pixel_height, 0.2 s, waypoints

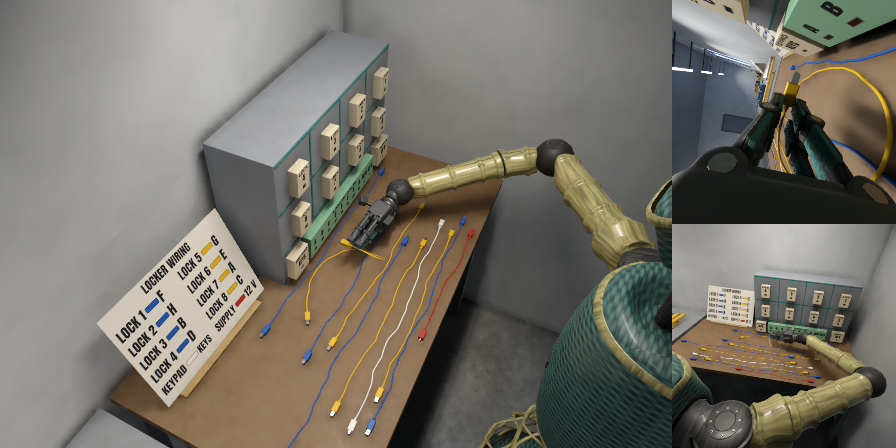R 63 1169 1095, -61 18 -77, 9 98 16, 14. Base. Camera 1265, 0 71 71, 100 0 0

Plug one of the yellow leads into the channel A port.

R349249073487495507486 B500500500
